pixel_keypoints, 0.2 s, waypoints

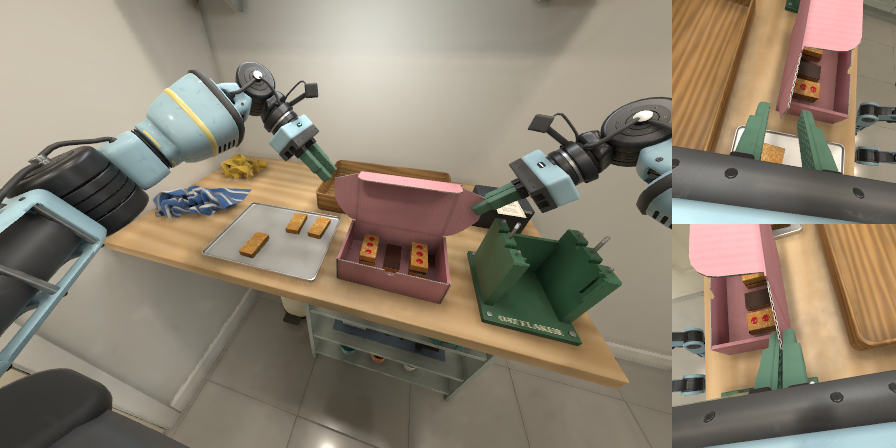R 279 -33 435, -67 44 60, 28 -60 75, 1. L -18 -114 491, 67 69 28, -28 59 -76, 30. Base. Head 17 39. Camera 402, 0 -77 -63

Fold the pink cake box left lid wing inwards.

R719420500643475504640470494 L458366523493437518499423518 B500500500
